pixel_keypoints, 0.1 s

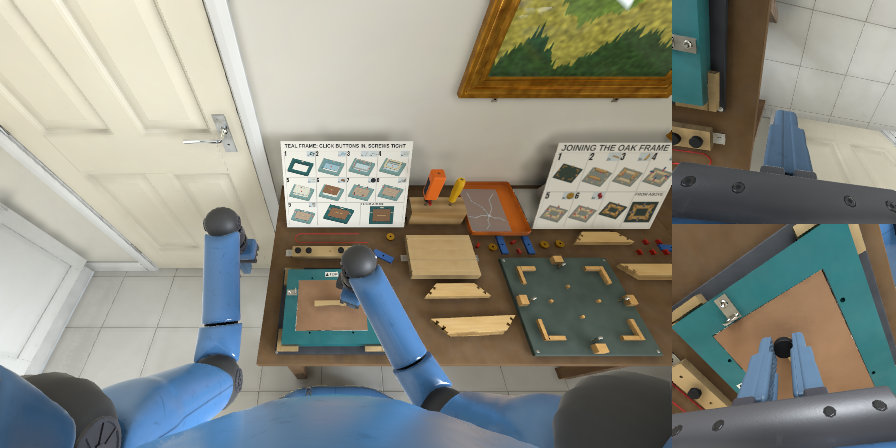R 48 208 803, 0 57 82, -34 77 -54, 19. L -257 126 839, 0 57 82, -100 0 0, 0. Base. Head 0 55. Camera 856, 0 -57 -82

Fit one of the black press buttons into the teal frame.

R519612462517631461515642473 B500500500 E499500
